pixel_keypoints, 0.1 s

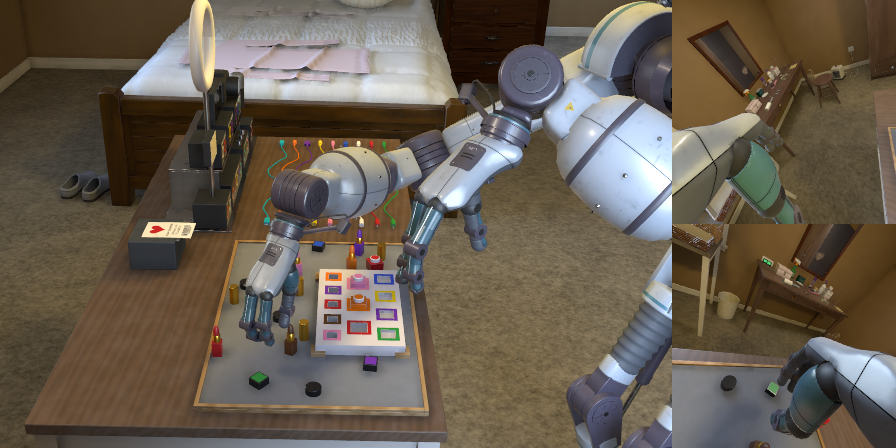R -115 191 1491, 0 89 46, -56 38 -74, 39, tips 21 28 153, 33 88 154, 9 87 154. L 146 44 1078, -1 89 46, 74 -30 60, 119, tips 22 14 152, 30 -130 154, 6 -130 154. Camera 962, 2 -89 -46

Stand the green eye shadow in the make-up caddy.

R425602486435675485416694489t500500500i500500500m500500500 L614426500640524500572574500
